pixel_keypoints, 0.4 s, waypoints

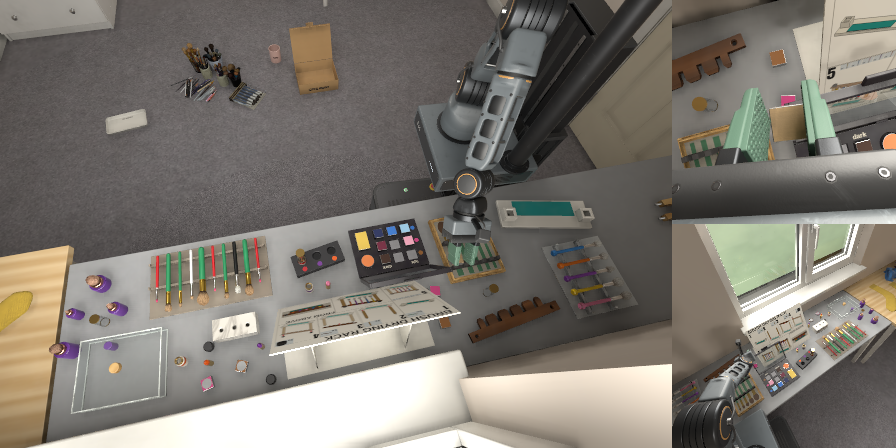R 308 83 841, -4 95 31, -99 1 -15, 29. Base. Camera 1804, 1 -43 -90

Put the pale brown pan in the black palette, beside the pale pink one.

R603464588606526594591527595 B500500500
